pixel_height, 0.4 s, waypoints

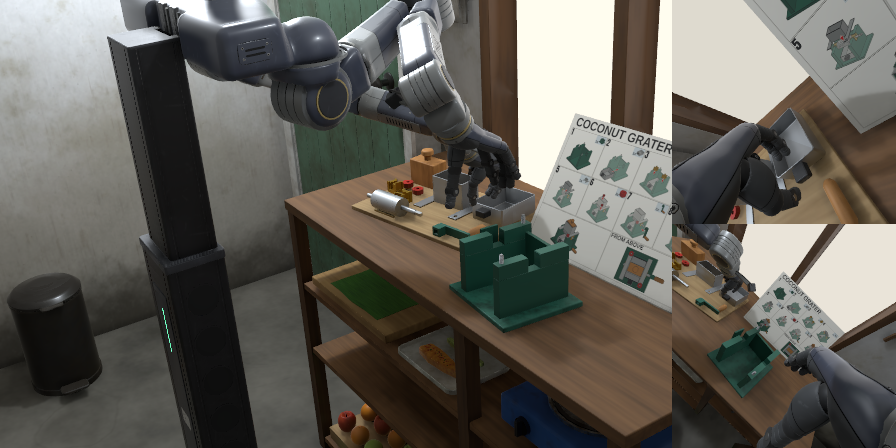R 174 562 1305, -1 100 0, 76 0 65, 96, tips 15 -12 123, 21 106 124, 4 106 125, -13 107 122, -28 104 102. L 256 782 1779, -12 98 15, -77 0 -63, 45, tips 15 -17 125, 24 -76 125, 6 -77 126, -10 -40 66, -22 -39 60. Base. Camera 870, -4 42 91, 99 10 0

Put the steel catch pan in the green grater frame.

R473189308 L481208056500500500501t500500500i501499501m500500500l500500500
